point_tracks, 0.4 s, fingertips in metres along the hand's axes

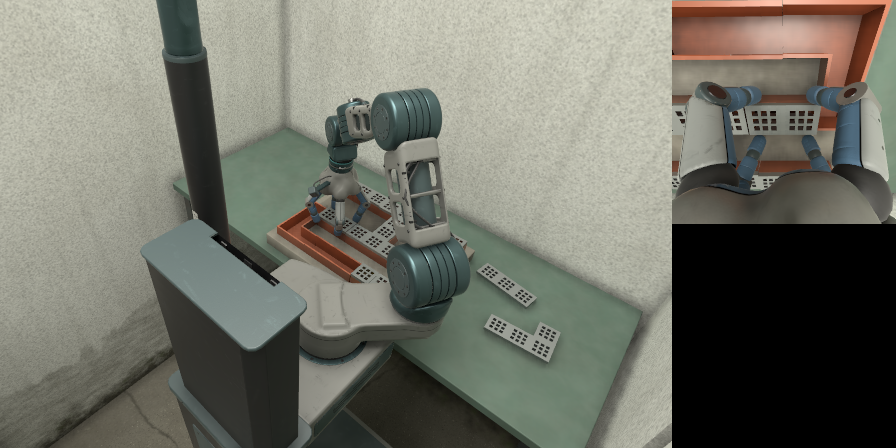R 2 -19 1207, -6 75 66, -7 -66 75, 85, tips 0 -52 157, 52 0 157, 0 52 157, -52 0 157. Base. Camera 857, 6 -75 -66
0: (338.7, 179.1, 1.129)
1: (337.0, 229.1, 1.168)
2: (334.3, 203.5, 1.247)
3 thumb: (0.000, -0.052, 0.157)
4 index: (0.052, 0.000, 0.157)
5 middle: (0.000, 0.052, 0.157)
6 ring: (-0.052, 0.000, 0.157)
base: (0.000, 0.000, 0.000)

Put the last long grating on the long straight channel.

0: (349.3, 174.4, 1.108)
1: (346.9, 225.9, 1.147)
2: (344.2, 199.4, 1.228)
3 thumb: (0.000, -0.054, 0.157)
4 index: (0.054, 0.000, 0.157)
5 middle: (0.000, 0.053, 0.157)
6 ring: (-0.053, 0.000, 0.157)
